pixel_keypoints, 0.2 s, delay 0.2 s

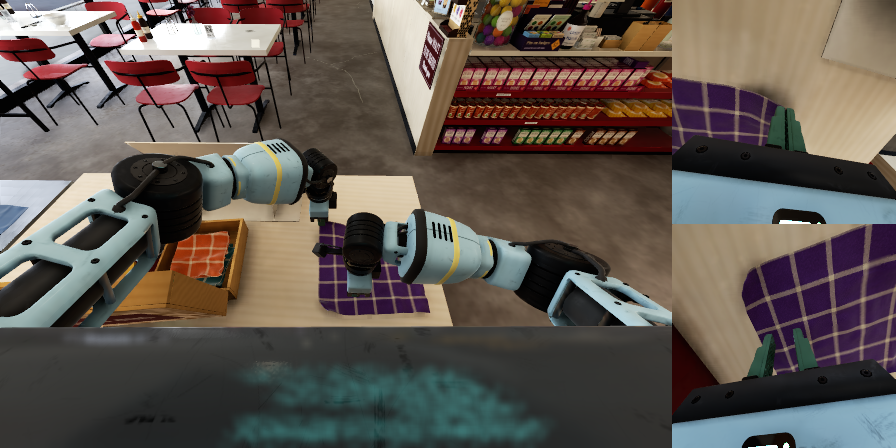R 48 150 598, 0 60 80, 4 -80 60, 27. L -43 -10 731, 0 56 83, 1 -83 56, 2. Base. Head 0 52. Camera 625, 0 -62 -78

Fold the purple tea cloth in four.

R539525548534574542532550540 L483454500 B500500500 E499500
